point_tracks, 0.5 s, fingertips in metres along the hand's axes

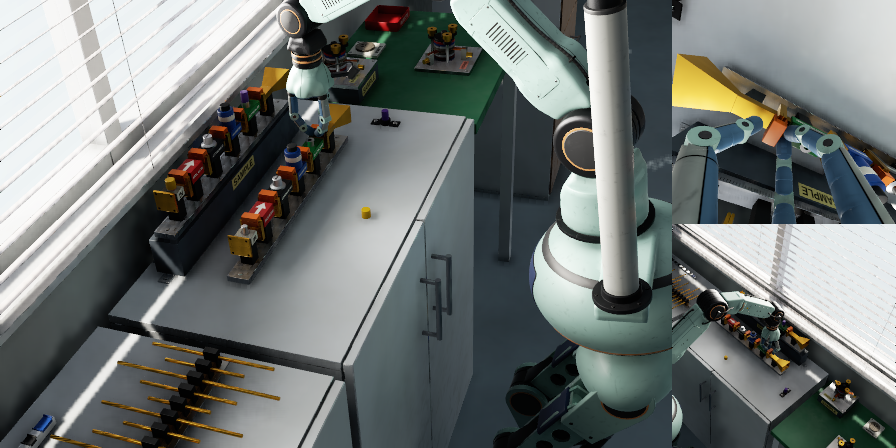R -43 -199 1842, 9 80 59, -37 58 -73, 19, tips 0 -35 146, 8 4 147, -8 4 147. Base. Camera 1002, -9 -81 -58
0: (308.2, 75.2, 1.772)
1: (318.1, 122.6, 1.857)
2: (310.7, 132.0, 1.828)
3 thumb: (0.000, -0.035, 0.146)
4 index: (0.008, 0.004, 0.147)
5 middle: (-0.008, 0.004, 0.147)
base: (0.000, 0.000, 0.000)

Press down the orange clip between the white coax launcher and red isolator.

0: (295.4, 63.5, 1.698)
1: (311.6, 110.3, 1.791)
2: (293.5, 125.1, 1.751)
3 thumb: (0.000, -0.029, 0.146)
4 index: (0.026, 0.015, 0.146)
5 middle: (-0.025, 0.015, 0.146)
